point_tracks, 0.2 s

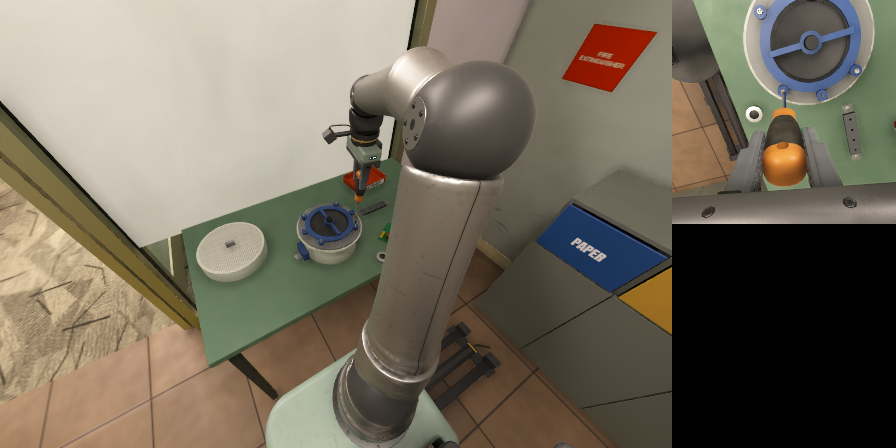R 67 -120 686, 0 68 73, -33 -69 64, 31. Base. Camera 722, 0 -68 -73
0: (362.8, 139.9, 0.598)
1: (362.7, 185.3, 0.670)
2: (355.6, 174.7, 0.702)
base: (0.000, 0.000, 0.000)

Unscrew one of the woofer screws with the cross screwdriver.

0: (362.4, 140.7, 0.598)
1: (358.0, 185.1, 0.672)
2: (359.7, 176.1, 0.700)
